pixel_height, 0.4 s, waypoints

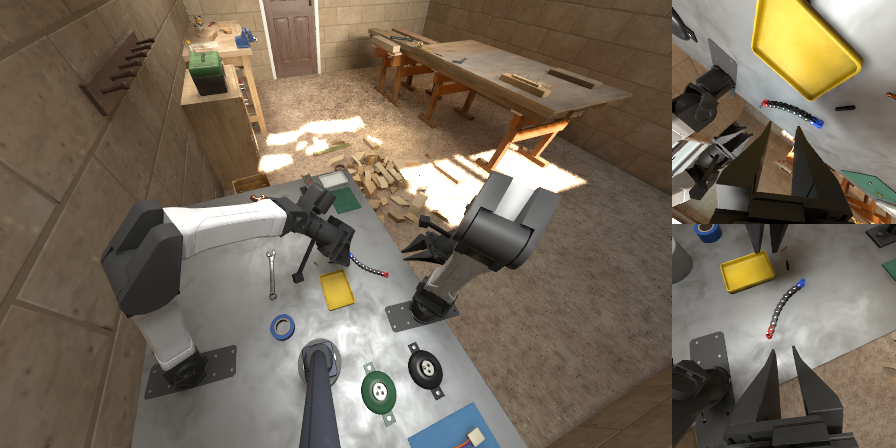R 203 559 342, -66 75 1, -9 -9 99, 22. L 21 564 323, 69 72 2, -48 43 76, 32. Camera 640, 0 77 63, 100 0 0

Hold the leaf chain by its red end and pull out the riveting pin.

R403260074500482498500 L363262072526553501501
